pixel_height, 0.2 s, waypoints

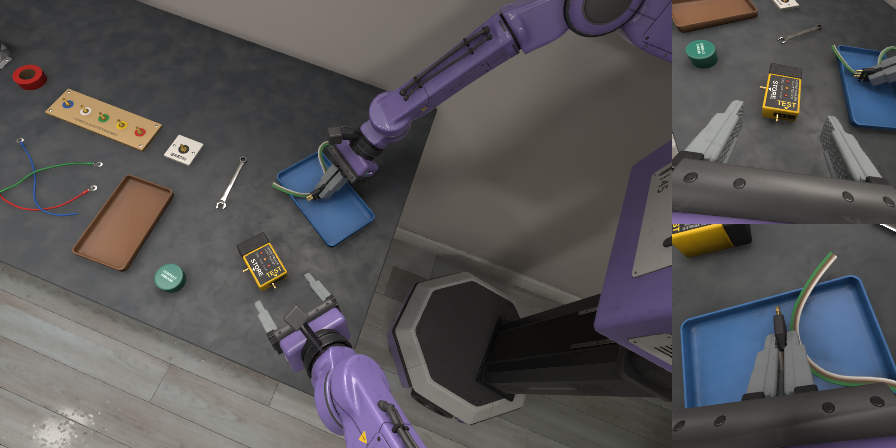R 37 678 392, -55 76 -34, -53 0 85, 9. L -26 597 138, -44 57 70, 85 0 53, 82. Camera 705, 8 91 42, 100 -9 0

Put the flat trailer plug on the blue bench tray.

R323189028500500500535 L286296108
